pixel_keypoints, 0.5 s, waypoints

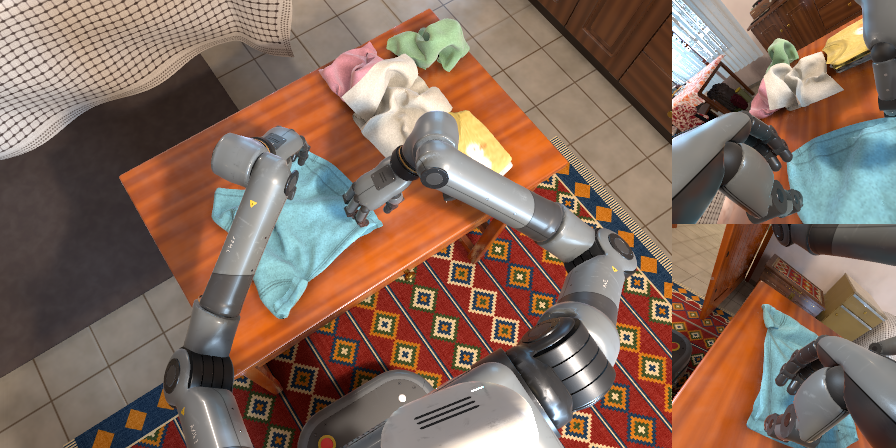R 77 -22 1072, 2 36 93, -93 35 -11, 34, tips 17 21 124, 26 72 125, 6 72 125, -15 73 121. L -89 -109 1086, 1 37 93, -47 82 -32, 34, tips 16 -22 124, 26 -72 125, 6 -72 125, -15 -72 121. Base. Camera 1834, -1 -36 -93

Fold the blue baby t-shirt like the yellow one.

R534455539543480537519503533t500500500i500500500m500500500r500500500 L460361568457416564472392560t500500500i500500500m500500500r500500500 B500500500
